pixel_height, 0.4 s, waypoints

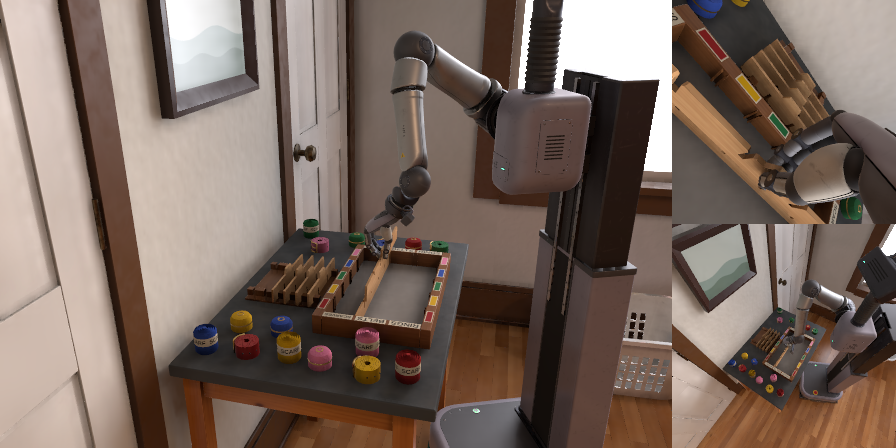R 96 557 1240, 14 99 4, -93 12 35, 1, tips 13 31 105, 17 43 102, 3 46 105, -11 47 103. Base. Camera 679, -1 36 93, 100 2 0

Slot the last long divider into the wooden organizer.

R401263099501501496499t502516494i499487493m500499500r500500500 B500500500
